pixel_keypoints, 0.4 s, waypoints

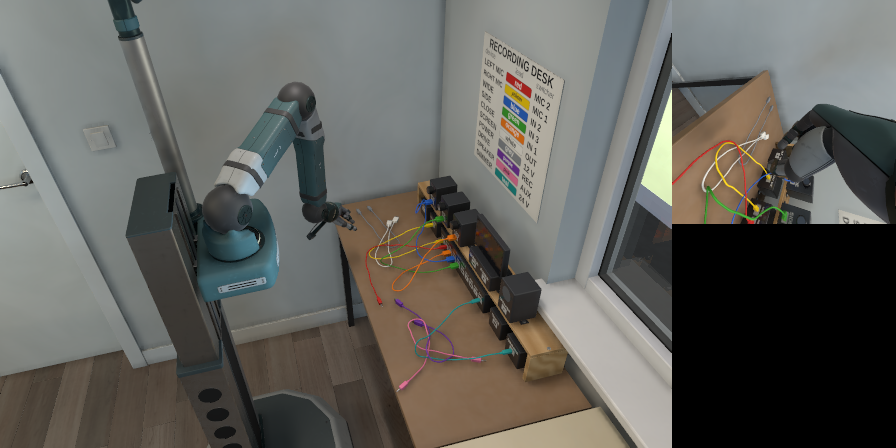R 56 0 1719, 71 48 51, -14 -61 78, 11, tips 15 28 125, 16 65 126, 6 43 74. Base. Camera 1219, -9 -79 -60

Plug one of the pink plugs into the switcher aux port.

R516483458536527455538514457t500500500i500500500m500500500 B500500500
